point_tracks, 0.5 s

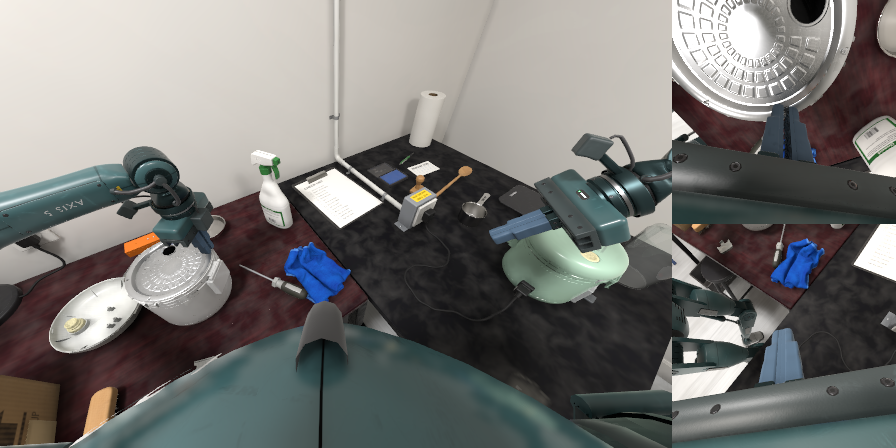R 274 18 373, -70 42 58, 13 -73 68, 0. L -301 53 519, -1 67 74, 7 -74 67, 4. Base. Head -2 47. Camera 583, 0 -68 -74
0: (598.4, 199.6, 0.304)
1: (501.4, 238.7, 0.367)
2: (496.9, 229.6, 0.380)
10: (178.8, 208.3, 0.431)
11: (207.5, 241.6, 0.527)
12: (202.7, 249.9, 0.511)
base: (0.000, 0.000, 0.000)
head: (-0.044, 0.827)

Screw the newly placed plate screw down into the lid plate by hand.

0: (598.6, 199.6, 0.304)
1: (501.8, 239.4, 0.365)
2: (496.7, 228.9, 0.381)
10: (178.8, 208.3, 0.430)
11: (209.7, 244.6, 0.521)
12: (200.4, 247.1, 0.516)
